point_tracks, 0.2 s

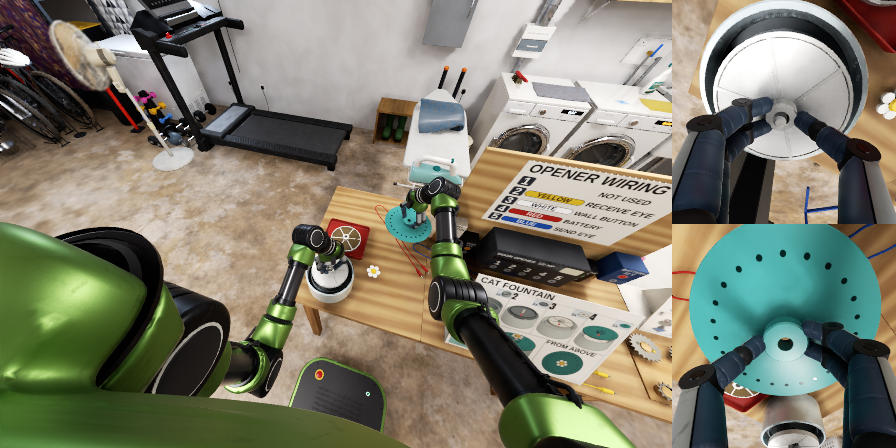R 301 -17 921, 0 60 80, 53 68 -51, 33, tips 0 -25 145, 12 24 146, -12 25 146. L -20 165 846, -4 61 79, 98 -14 16, 19, tips 0 18 144, 12 -18 146, -12 -18 146. Base. Camera 896, 0 -60 -80
0: (416.8, 198.8, 0.825)
1: (403.8, 214.6, 0.934)
2: (412.7, 223.3, 0.907)
3: (0.000, -0.025, 0.145)
4: (0.012, 0.024, 0.146)
5: (-0.012, 0.025, 0.146)
10: (330.4, 250.2, 0.751)
11: (334.7, 265.8, 0.849)
12: (324.7, 267.6, 0.843)
13: (0.000, 0.018, 0.144)
14: (0.012, -0.018, 0.146)
15: (-0.012, -0.018, 0.146)
base: (0.000, 0.000, 0.000)

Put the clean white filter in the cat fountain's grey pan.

0: (416.8, 198.7, 0.824)
1: (405.0, 215.7, 0.930)
2: (411.4, 221.9, 0.911)
3: (0.000, -0.006, 0.138)
4: (0.012, 0.007, 0.141)
5: (-0.012, 0.006, 0.140)
10: (330.5, 253.9, 0.770)
11: (332.9, 269.0, 0.867)
12: (326.8, 270.1, 0.863)
13: (0.000, -0.002, 0.136)
14: (0.012, -0.001, 0.139)
15: (-0.012, 0.000, 0.139)
